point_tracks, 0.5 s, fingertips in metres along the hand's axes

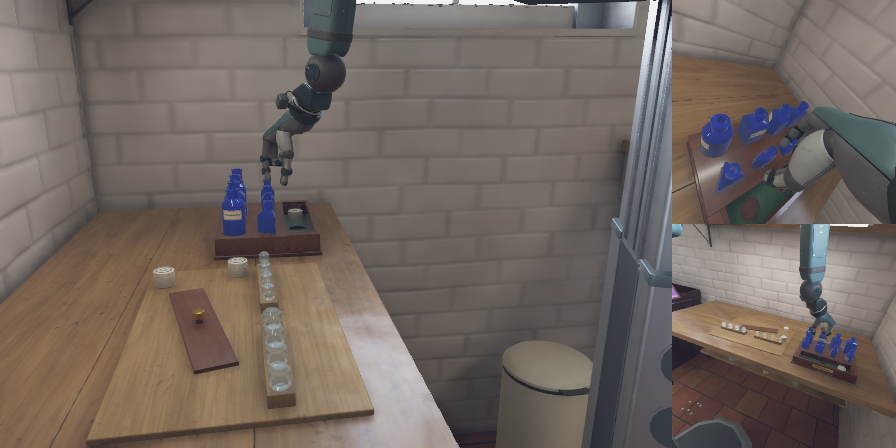R -123 -96 1118, -10 98 15, -63 -18 76, 27, tips 15 18 124, 15 75 125, 6 44 74. Camera 1159, 0 -96 -28
0: (279.7, 116.2, 1.101)
1: (281.1, 177.2, 1.101)
2: (268.6, 174.6, 1.136)
3 thumb: (0.015, 0.018, 0.124)
4 index: (0.015, 0.075, 0.125)
5 middle: (0.006, 0.044, 0.074)

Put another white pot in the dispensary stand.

0: (260.8, 126.3, 0.993)
1: (259.7, 193.3, 0.981)
2: (245.0, 191.2, 1.014)
